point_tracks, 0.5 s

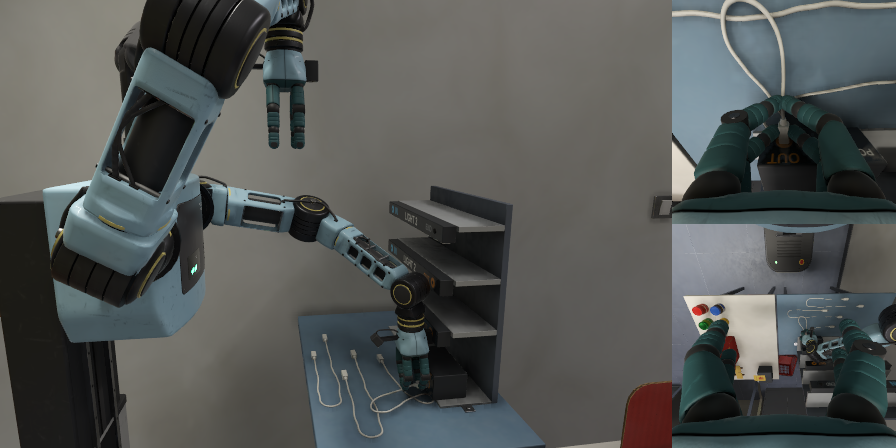R -81 -135 669, 0 98 18, -14 -18 97, 112, tips 19 -66 131, 19 66 131, -19 66 131, -19 -66 131. L 173 360 945, 5 98 19, -11 -18 98, 0, tips 19 3 131, 19 -7 132, -19 -12 131, -19 11 130. Base. Camera 564, 0 -98 -18
0: (283.2, 60.9, 0.647)
1: (285.8, 138.6, 0.605)
2: (283.7, 139.9, 0.733)
3: (0.019, -0.066, 0.131)
4: (0.019, 0.066, 0.131)
5: (-0.019, 0.066, 0.131)
6: (-0.019, -0.066, 0.131)
10: (410.1, 331.9, 0.923)
11: (409.8, 378.5, 0.955)
12: (412.4, 383.4, 0.935)
13: (0.019, 0.003, 0.131)
14: (0.019, -0.007, 0.132)
15: (-0.019, -0.012, 0.131)
16: (-0.019, 0.011, 0.130)
base: (0.000, 0.000, 0.000)

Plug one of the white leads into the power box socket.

0: (282.9, 60.8, 0.648)
1: (285.6, 138.5, 0.605)
2: (283.5, 139.9, 0.733)
10: (410.1, 331.9, 0.922)
11: (408.5, 375.9, 0.966)
12: (413.9, 386.3, 0.924)
13: (0.019, 0.021, 0.131)
14: (0.019, -0.021, 0.131)
15: (-0.019, -0.021, 0.131)
16: (-0.019, 0.021, 0.131)
